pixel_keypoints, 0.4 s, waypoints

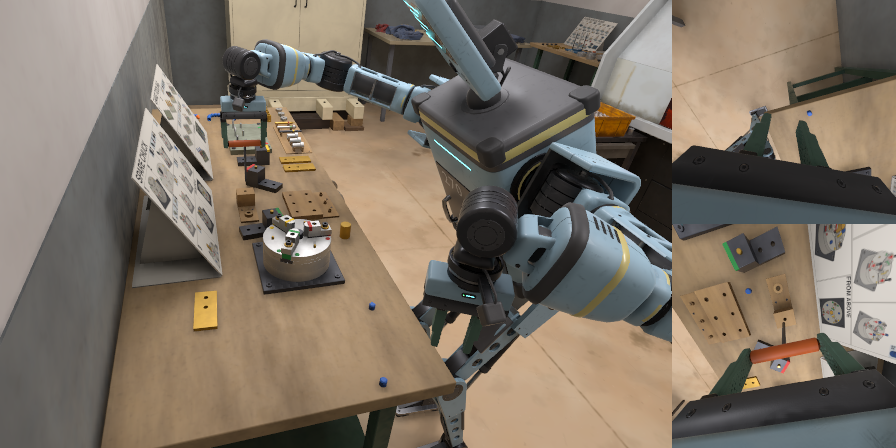R -248 -222 1196, -8 83 55, -96 9 -27, 89. L 172 172 654, -7 84 53, -97 -18 16, 36. Base. Camera 661, 8 -85 -53

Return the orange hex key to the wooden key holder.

R407320508426383506390385508 L633578500595666500633678500 B500500500
